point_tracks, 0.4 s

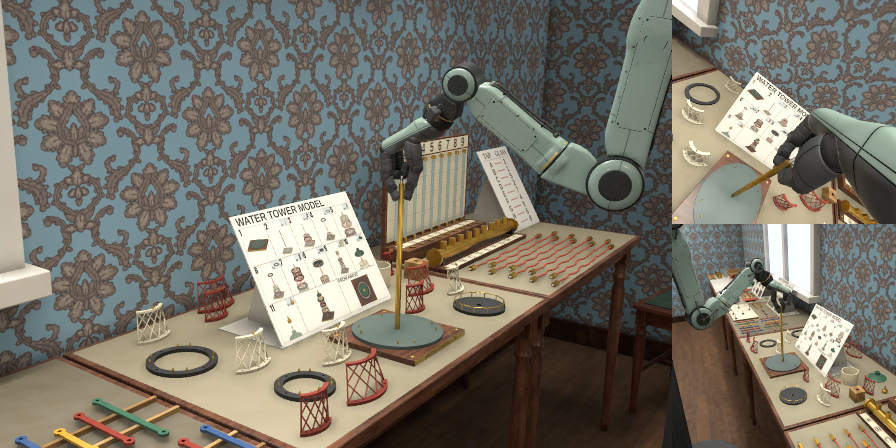R 136 -66 1493, -1 98 22, -81 -14 58, 0, tips 11 45 148, 28 63 150, 8 52 87, -13 49 78. Base. Camera 1348, 1 -98 -22
0: (401.4, 134.3, 1.467)
1: (403.8, 192.0, 1.487)
2: (395.6, 191.0, 1.499)
3: (0.011, 0.045, 0.148)
4: (0.028, 0.063, 0.150)
5: (0.008, 0.052, 0.087)
6: (-0.013, 0.049, 0.078)
base: (0.000, 0.000, 0.000)

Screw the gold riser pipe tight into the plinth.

0: (401.7, 133.9, 1.468)
1: (404.6, 191.7, 1.488)
2: (395.7, 190.6, 1.501)
3: (0.013, 0.039, 0.148)
4: (0.029, 0.069, 0.150)
6: (-0.013, 0.049, 0.077)
